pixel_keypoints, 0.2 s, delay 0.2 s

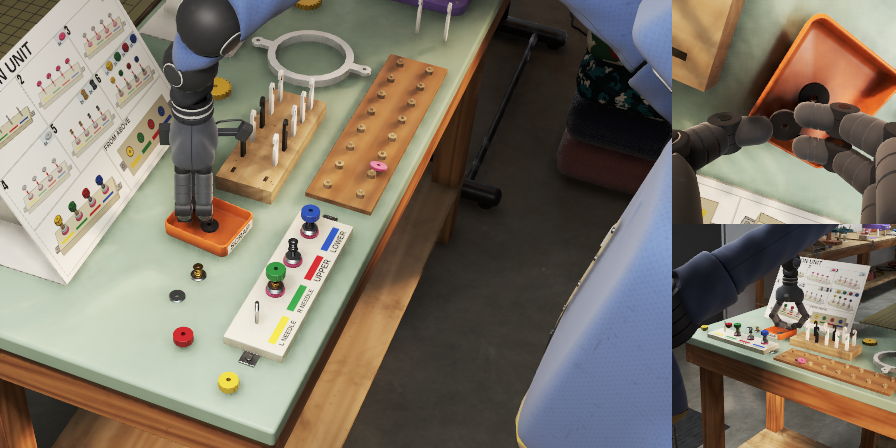R -215 -32 1727, -5 72 69, 4 69 -72, 16, tips 0 -21 159, 15 17 160, -15 18 160. Base. Camera 2071, 6 -72 -69

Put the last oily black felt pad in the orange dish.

R358379500362452502360484497t500495500i500506500m500506500 B500500500
